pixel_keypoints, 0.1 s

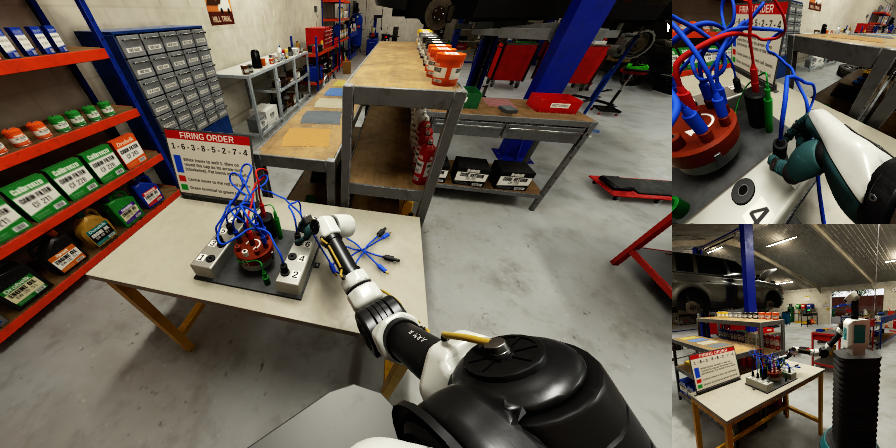R -137 50 865, -58 64 51, -27 -74 62, 12, tips 24 30 123, 15 68 125, 6 45 63, -10 43 56, -22 42 51. Base. Head -30 42. Camera 724, 0 -74 -67

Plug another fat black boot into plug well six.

R480487500463525495462511503t494492501i500502500m500500506r500498504l500498504 B500500500
